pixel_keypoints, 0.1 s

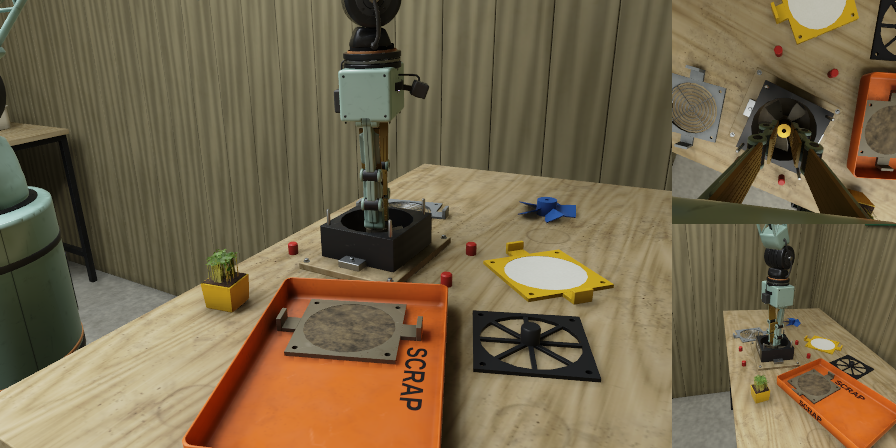R 69 -22 978, 5 93 35, -27 35 -89, 24. Base. Camera 408, -5 -94 -35

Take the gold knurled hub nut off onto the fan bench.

R537372499538473489540479509 B500500500
